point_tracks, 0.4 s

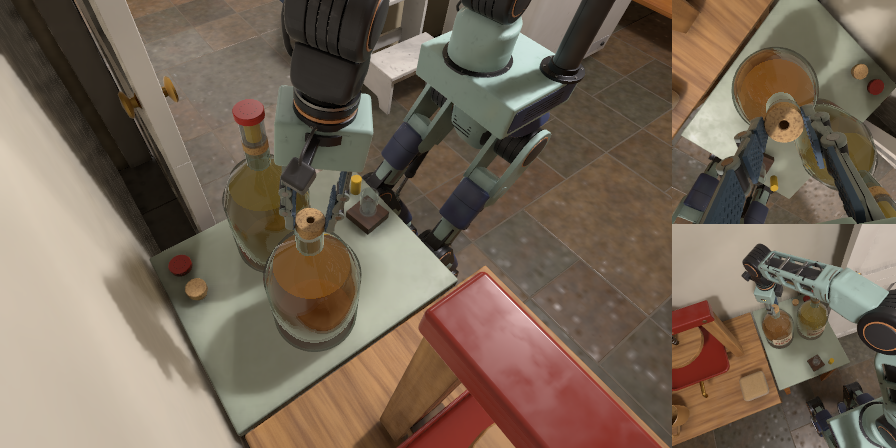R -33 -12 557, -12 56 82, -99 -7 -10, 40. Base. Camera 790, 1 -56 -83
0: (318.5, 150.7, 0.458)
1: (332.7, 215.5, 0.560)
2: (287.5, 212.1, 0.553)
base: (0.000, 0.000, 0.000)

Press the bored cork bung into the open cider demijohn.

0: (300.8, 151.2, 0.459)
1: (325.2, 214.7, 0.558)
2: (287.0, 214.7, 0.558)
